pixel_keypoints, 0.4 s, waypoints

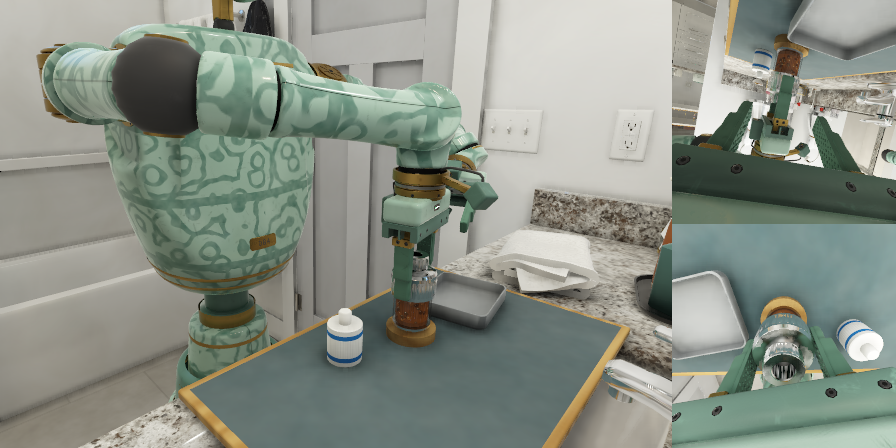R 104 77 566, -1 96 28, -55 23 -80, 58. L 161 -7 664, -40 60 -70, 91 13 -40, 70. Base. Camera 323, 1 -96 -28

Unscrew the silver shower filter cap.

R582454502564570501588599502 L616433500 B500500500
